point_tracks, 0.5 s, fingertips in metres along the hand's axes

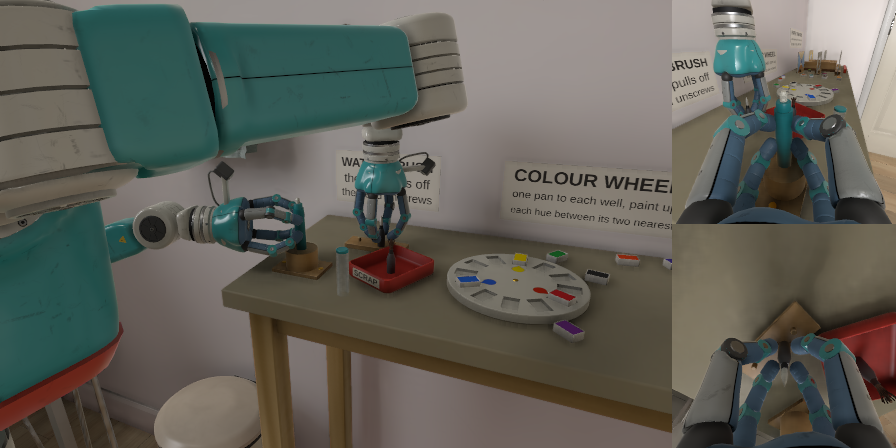R 76 14 806, 2 94 34, -43 32 -84, 22, tips 0 -18 123, 18 0 123, 0 18 123, -16 0 124. L -62 1 731, 100 0 -5, -5 -42 -91, 20, tips 0 16 122, 17 0 122, 0 -17 122, -17 0 122. Base. Camera 1187, -3 -94 -35
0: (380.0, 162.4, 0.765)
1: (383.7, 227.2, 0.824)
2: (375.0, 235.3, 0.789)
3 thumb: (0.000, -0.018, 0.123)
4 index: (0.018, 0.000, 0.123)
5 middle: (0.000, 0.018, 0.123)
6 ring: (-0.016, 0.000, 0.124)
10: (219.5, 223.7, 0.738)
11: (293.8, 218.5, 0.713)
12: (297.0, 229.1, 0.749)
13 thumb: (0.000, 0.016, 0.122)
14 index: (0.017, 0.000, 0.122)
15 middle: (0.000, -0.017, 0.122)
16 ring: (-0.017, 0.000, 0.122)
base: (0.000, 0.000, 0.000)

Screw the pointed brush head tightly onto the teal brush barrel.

0: (379.8, 164.5, 0.767)
1: (381.4, 231.1, 0.816)
2: (377.3, 235.0, 0.799)
3 thumb: (0.000, -0.010, 0.123)
4 index: (0.010, 0.000, 0.123)
5 middle: (0.000, 0.009, 0.123)
6 ring: (-0.006, 0.000, 0.123)
10: (219.4, 223.8, 0.738)
11: (294.4, 220.6, 0.720)
12: (296.4, 227.3, 0.743)
13 thumb: (0.002, -0.003, 0.111)
14 index: (-0.009, 0.005, 0.106)
15 middle: (0.007, 0.004, 0.109)
16 ring: (0.003, 0.005, 0.110)
